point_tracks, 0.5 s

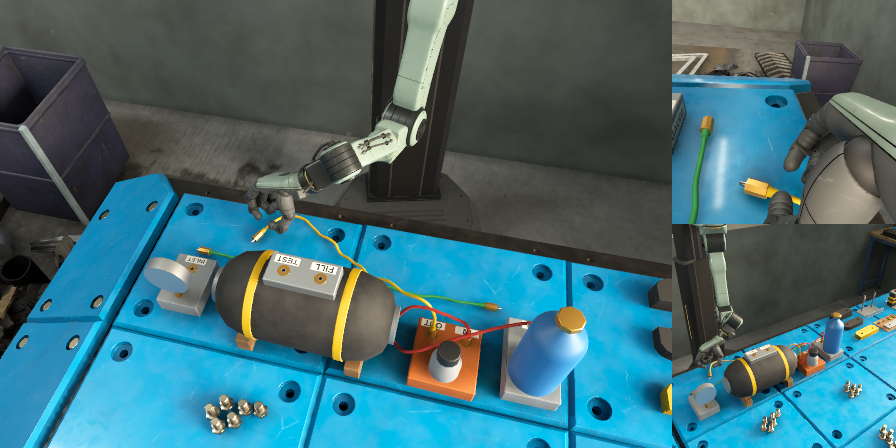R -163 0 1209, -30 80 52, -76 -53 38, 12, tips 22 34 128, 23 78 131, 8 52 89, -14 48 80. Base. Camera 1790, -3 -60 -80
0: (276.5, 179.1, 1.147)
1: (268.9, 226.8, 1.203)
2: (259.0, 219.4, 1.216)
3: (0.022, 0.034, 0.128)
4: (0.023, 0.078, 0.131)
5: (0.008, 0.052, 0.089)
6: (-0.014, 0.048, 0.080)
base: (0.000, 0.000, 0.000)

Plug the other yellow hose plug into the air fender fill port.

0: (270.2, 191.6, 1.159)
1: (263.9, 238.6, 1.215)
2: (253.8, 231.4, 1.227)
4: (0.023, 0.079, 0.130)
6: (-0.014, 0.049, 0.080)
